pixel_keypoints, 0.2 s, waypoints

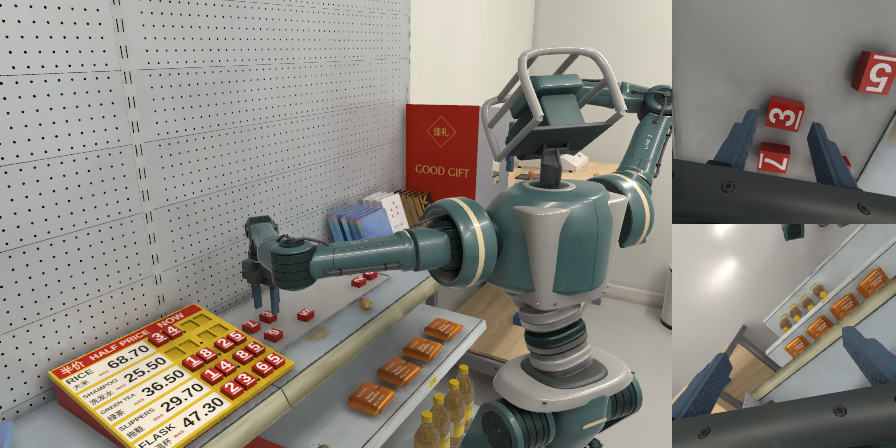R 533 -165 1449, 4 95 30, -92 15 -35, 110. L -177 210 1327, 4 95 31, 80 16 -58, 50. Base. Camera 1561, -4 -95 -30

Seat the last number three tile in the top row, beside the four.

R692346500 L427565504440634506422625502 B500500500
